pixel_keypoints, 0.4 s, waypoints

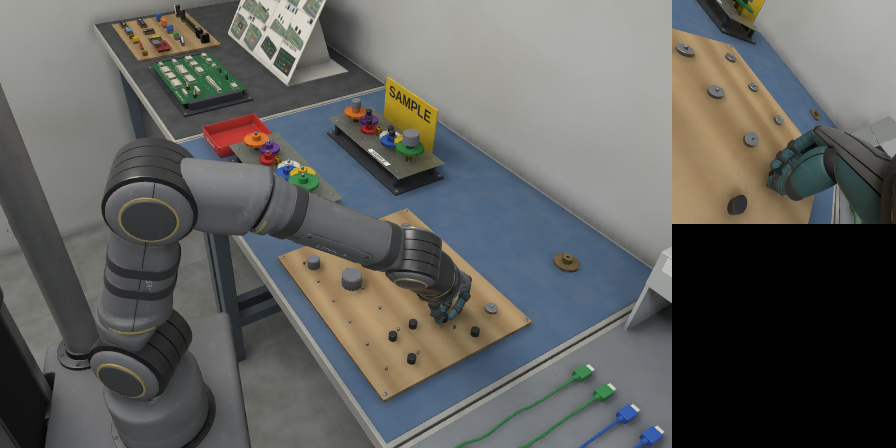R 167 139 864, -2 77 64, 78 -39 49, 6, tips 13 29 104, 20 47 106, 5 48 105. Base. Camera 669, 1 -77 -64

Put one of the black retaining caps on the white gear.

R620531484603624487613614483t501508497i499495498m500498499 B500500500
